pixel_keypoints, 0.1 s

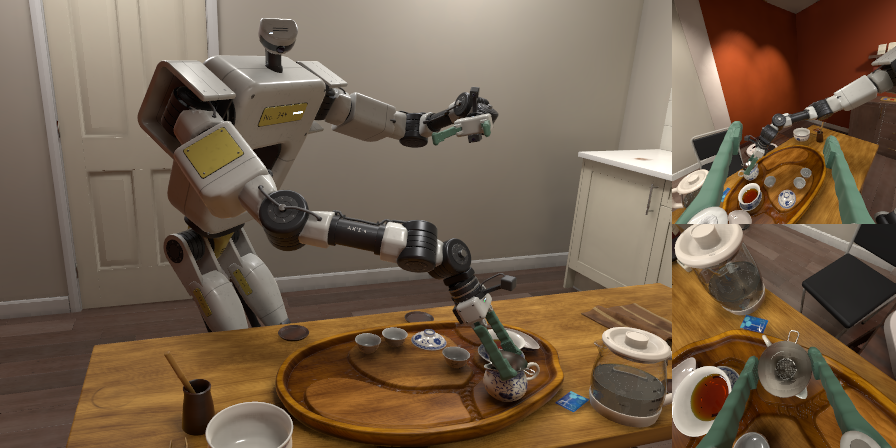R 360 285 1138, 52 85 2, -40 26 -88, 74. L 330 -237 1449, -45 32 -83, -86 9 50, 124. Camera 711, 2 -96 -30

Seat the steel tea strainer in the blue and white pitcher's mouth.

R641629500674683508667724491 L634354500
